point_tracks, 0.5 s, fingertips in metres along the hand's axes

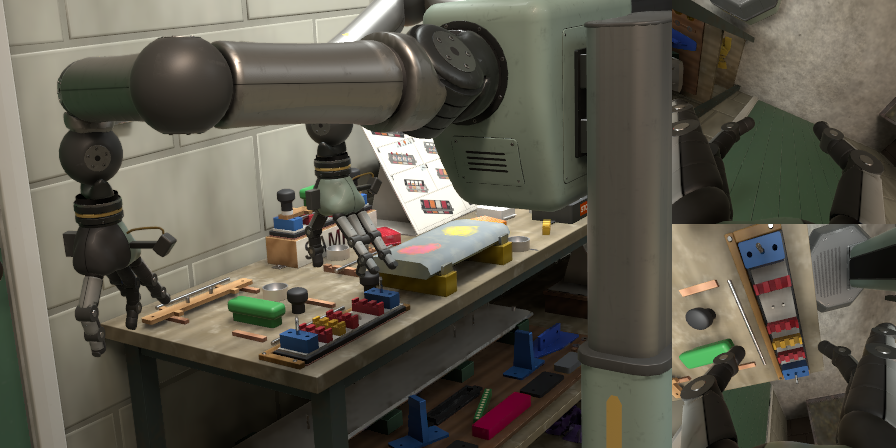R 7 64 1617, 8 97 22, 68 11 -73, 86, tips 0 -56 145, 23 98 133, 0 48 147, -23 103 129. L -287 137 1271, 7 96 27, -29 27 -92, 69, tips 0 44 145, 23 -100 131, 0 -42 147, -23 -100 131. Base. Camera 585, -6 -97 -25
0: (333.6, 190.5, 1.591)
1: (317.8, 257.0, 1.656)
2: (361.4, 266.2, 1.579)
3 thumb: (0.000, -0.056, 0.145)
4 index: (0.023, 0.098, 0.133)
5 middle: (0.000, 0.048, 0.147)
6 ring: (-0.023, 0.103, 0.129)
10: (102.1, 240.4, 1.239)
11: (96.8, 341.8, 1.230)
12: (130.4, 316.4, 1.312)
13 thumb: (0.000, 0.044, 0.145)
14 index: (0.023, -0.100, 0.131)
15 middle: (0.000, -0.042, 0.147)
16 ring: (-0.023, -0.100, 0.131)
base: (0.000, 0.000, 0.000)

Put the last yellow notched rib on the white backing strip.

0: (379.8, 180.3, 1.685)
1: (370.7, 243.0, 1.750)
2: (400.7, 251.7, 1.676)
3 thumb: (0.000, -0.048, 0.145)
4 index: (0.023, 0.101, 0.130)
5 middle: (0.000, 0.035, 0.146)
6 ring: (-0.023, 0.102, 0.129)
10: (102.3, 240.6, 1.239)
11: (97.1, 341.9, 1.231)
12: (130.4, 316.7, 1.311)
14 index: (0.023, -0.104, 0.128)
15 middle: (0.000, -0.042, 0.146)
16 ring: (-0.023, -0.104, 0.128)
